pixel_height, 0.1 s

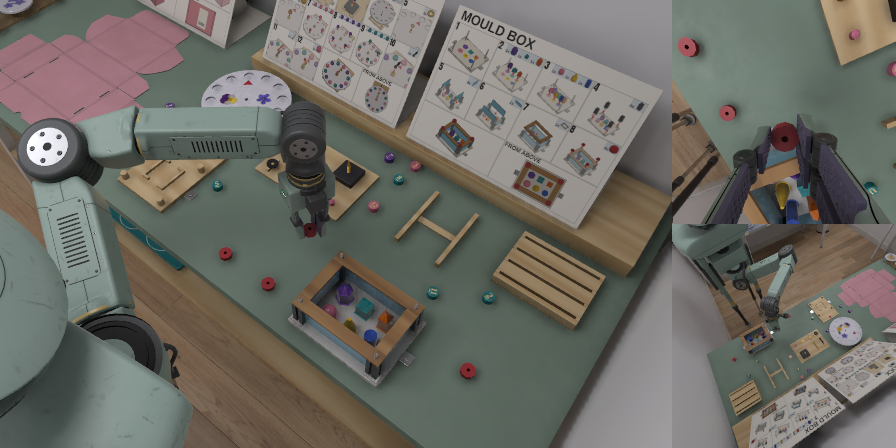R -52 853 608, -1 100 1, 89 1 45, 25. Base. Camera 987, 0 81 58, 100 0 0

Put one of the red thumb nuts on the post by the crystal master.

R331236134499489499475 B500500500
